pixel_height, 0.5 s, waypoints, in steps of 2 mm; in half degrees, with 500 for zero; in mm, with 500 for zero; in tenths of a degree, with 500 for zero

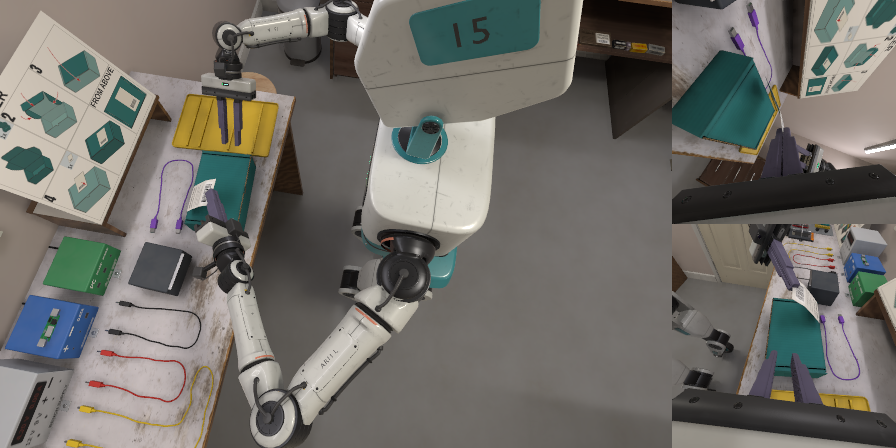R -281 841 539, -10 77 -63, -99 0 16, 26. L -308 821 361, -39 28 88, -49 -87 6, 0. Base. Camera 1792, 1 94 33, 100 -2 0

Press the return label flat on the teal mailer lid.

R229142475499500499500 L222178478499500499501 B500500500
